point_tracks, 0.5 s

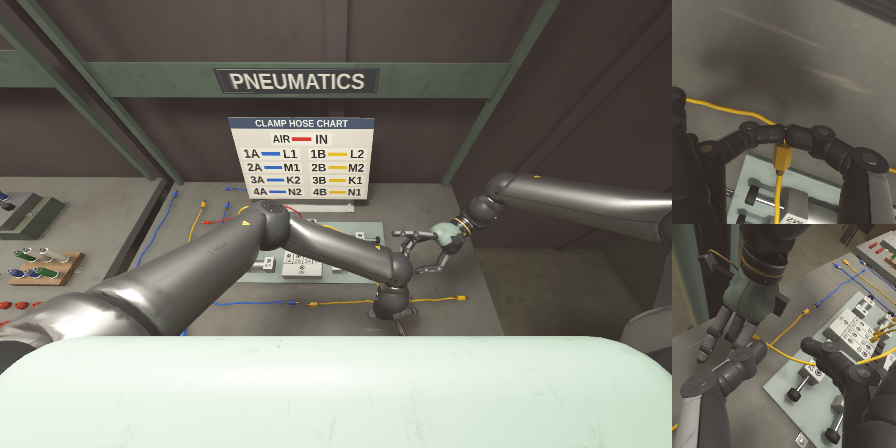R 222 110 635, -75 64 15, -64 -77 3, 30, tips 0 -25 145, 23 102 129, 0 23 146, -23 38 147. L 164 283 721, 14 50 86, -96 29 -2, 0, tips 0 10 128, 23 -89 140, 0 -6 130, -23 -89 140. Base. Head 0 57. Camera 818, 0 -54 -84
0: (448.4, 235.0, 0.617)
1: (419.0, 268.5, 0.634)
2: (407.5, 254.9, 0.636)
3: (0.000, -0.025, 0.145)
4: (0.023, 0.102, 0.129)
5: (0.000, 0.023, 0.146)
6: (-0.023, 0.038, 0.147)
10: (388.4, 303.9, 0.618)
11: (382.9, 311.8, 0.720)
12: (388.8, 310.0, 0.721)
13: (0.000, 0.010, 0.128)
14: (0.023, -0.089, 0.140)
15: (0.000, -0.006, 0.130)
16: (-0.023, -0.089, 0.140)
base: (0.000, 0.000, 0.000)
head: (0.000, 0.999)

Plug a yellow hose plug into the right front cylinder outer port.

0: (427.7, 249.2, 0.609)
1: (398.4, 282.7, 0.626)
2: (386.8, 268.8, 0.627)
3: (0.000, -0.025, 0.144)
10: (370.7, 300.3, 0.586)
11: (367.0, 305.2, 0.694)
12: (373.5, 307.3, 0.689)
13: (0.000, -0.007, 0.115)
14: (0.023, -0.082, 0.143)
15: (0.000, 0.021, 0.107)
16: (-0.023, -0.081, 0.144)
